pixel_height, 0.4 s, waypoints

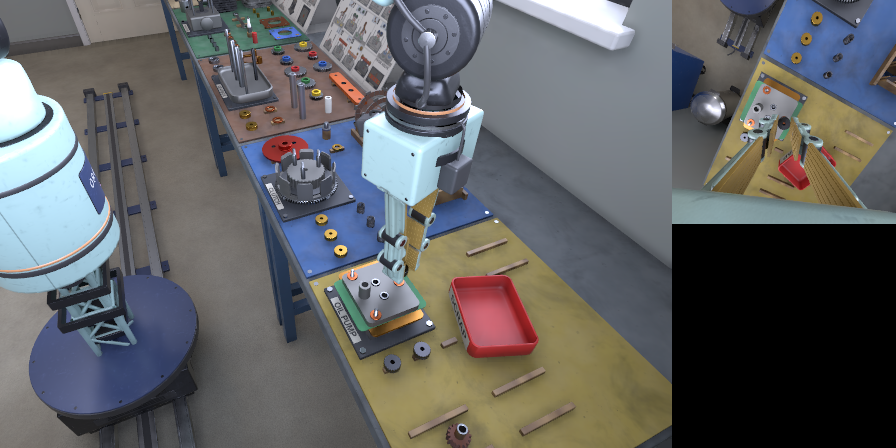R 99 477 422, 0 100 0, 72 0 69, 24. Camera 584, 0 69 72, 100 0 0

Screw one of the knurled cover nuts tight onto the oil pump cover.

R401264097501501501495
